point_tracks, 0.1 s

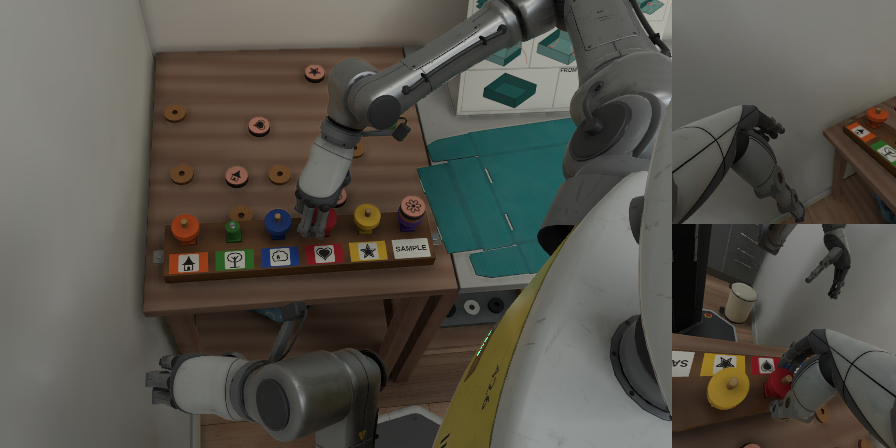R -19 -13 1024, -7 50 86, -47 75 -48, 49, tips 13 18 134, 26 84 136, 7 83 135, -11 43 71. L -164 191 796, -10 18 98, 99 1 10, 104, tips 9 10 133, 25 -112 135, 6 -113 135, -11 -113 131. Base. Camera 1718, 7 -51 -86
0: (328.2, 174.8, 0.921)
1: (333.1, 200.3, 1.040)
2: (313.8, 230.4, 1.007)
3: (0.013, 0.018, 0.134)
4: (0.026, 0.084, 0.136)
5: (0.007, 0.083, 0.135)
6: (-0.011, 0.043, 0.071)
10: (200.3, 373.6, 0.678)
11: (258.2, 367.0, 0.802)
12: (163.2, 368.2, 0.790)
13: (0.009, 0.010, 0.133)
14: (0.025, -0.112, 0.135)
15: (0.006, -0.113, 0.135)
16: (-0.011, -0.113, 0.131)
base: (0.000, 0.000, 0.000)

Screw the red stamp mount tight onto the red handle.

0: (327.6, 174.4, 0.919)
1: (323.4, 198.0, 1.039)
2: (323.2, 232.9, 1.004)
5: (0.007, 0.083, 0.136)
10: (200.8, 373.2, 0.678)
11: (258.6, 366.7, 0.802)
12: (163.7, 367.8, 0.790)
